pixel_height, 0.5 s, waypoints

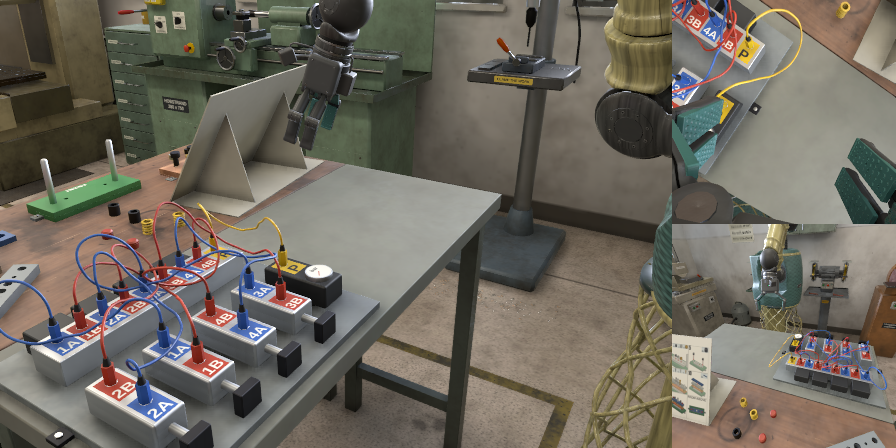R -52 288 1004, -29 95 10, 27 -2 96, 112. Camera 548, 0 42 91, 100 1 0

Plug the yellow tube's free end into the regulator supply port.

done
